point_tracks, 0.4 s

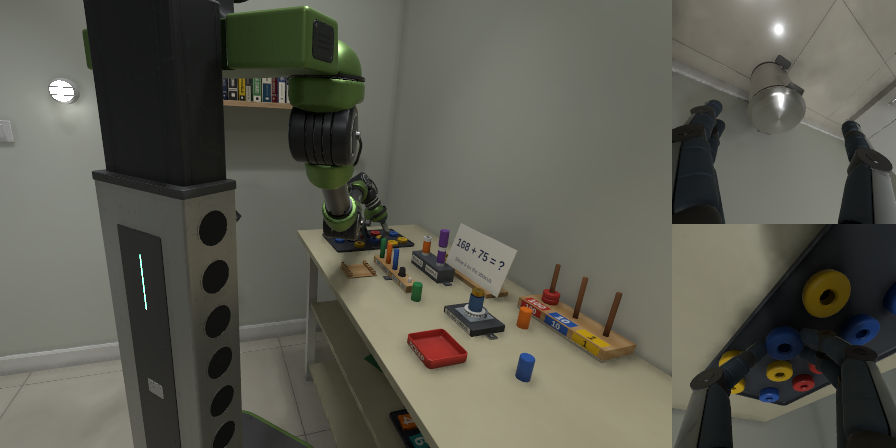R 152 57 1444, 0 84 55, -92 -21 33, 33, tips 0 -26 145, 12 25 147, -12 24 147. L -577 164 1550, -34 90 27, -66 -2 -75, 126, tips 0 75 145, 12 -74 147, -12 -74 147. Base. Camera 1292, 5 -95 -30
0: (374.8, 211.5, 1.378)
1: (379.4, 238.7, 1.435)
2: (366.7, 235.7, 1.453)
3: (0.000, -0.026, 0.145)
4: (0.012, 0.025, 0.147)
5: (-0.012, 0.024, 0.147)
10: (207.5, 236.5, 1.517)
11: (184.0, 262.3, 1.495)
12: (216.0, 260.3, 1.605)
13: (0.000, 0.075, 0.145)
14: (0.012, -0.074, 0.147)
15: (-0.012, -0.074, 0.147)
base: (0.000, 0.000, 0.000)

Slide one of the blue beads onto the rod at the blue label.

0: (389.7, 200.3, 1.304)
1: (393.4, 225.3, 1.380)
2: (383.9, 222.7, 1.394)
3: (0.000, -0.017, 0.143)
4: (0.012, 0.018, 0.145)
5: (-0.012, 0.017, 0.145)
10: (207.4, 236.4, 1.517)
11: (184.0, 262.3, 1.495)
12: (215.9, 260.3, 1.605)
